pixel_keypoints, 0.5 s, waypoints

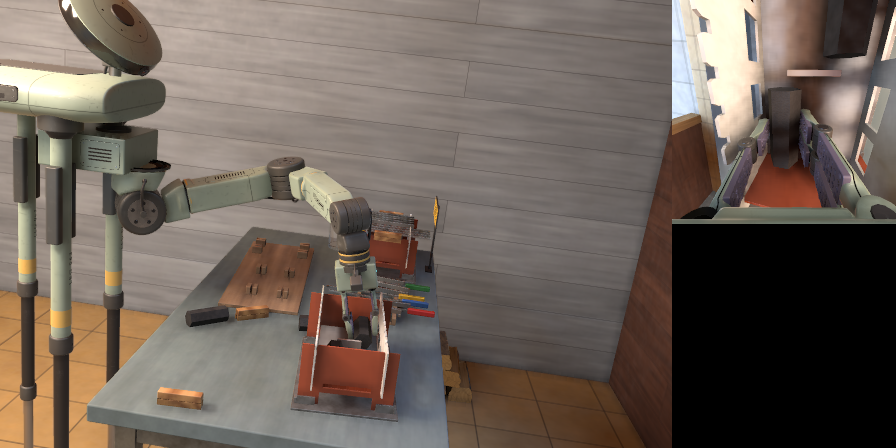R 56 219 1422, 11 96 26, -99 10 5, 36. Base. Camera 659, 11 -96 -26

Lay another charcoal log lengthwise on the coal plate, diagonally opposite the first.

R519577501540653501509658501
